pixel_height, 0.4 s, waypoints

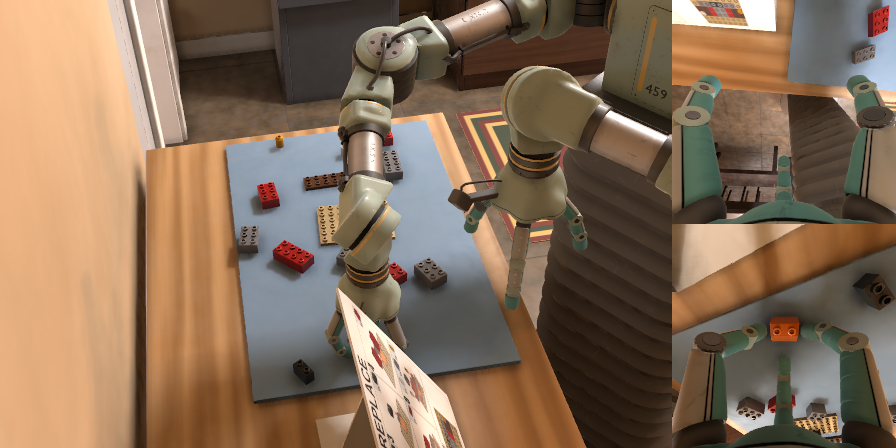R 8 1033 866, 0 100 0, -75 0 67, 45, tips 0 -31 146, 26 15 146, -27 15 146. L 206 822 834, 0 100 0, -69 0 72, 142, tips 0 82 147, 71 -41 147, -71 -41 147. Base. Camera 1066, -3 67 74, 100 4 0

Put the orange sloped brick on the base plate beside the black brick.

R368345031500500500485t500506500i495497499m508496499 L520253245500500500500 B500500500
